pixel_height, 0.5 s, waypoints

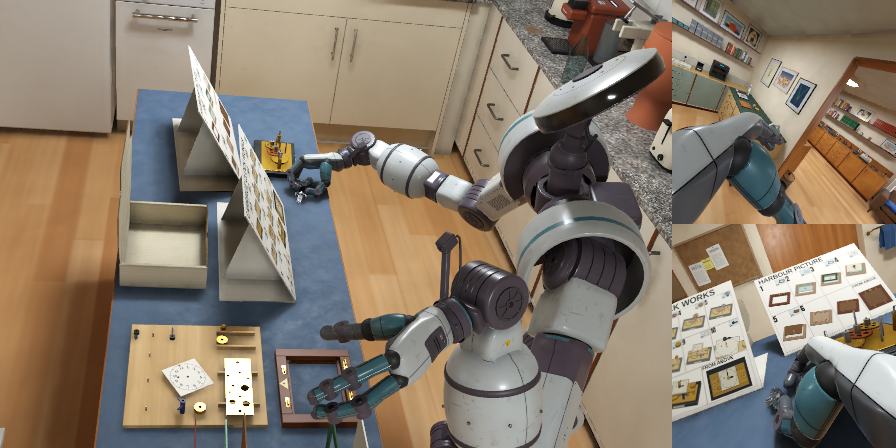R 102 1381 2057, -31 57 -76, -95 -13 29, 5, tips 24 40 133, 26 76 135, 9 54 93. L 107 787 776, -90 44 3, 9 11 99, 119, tips 21 14 152, 30 -130 154, 6 -130 154. Base. Camera 1396, 9 58 81, 99 -15 0

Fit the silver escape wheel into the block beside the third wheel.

R299193014500497500500t500501500i500500500m500500500 L326364609 B500500500
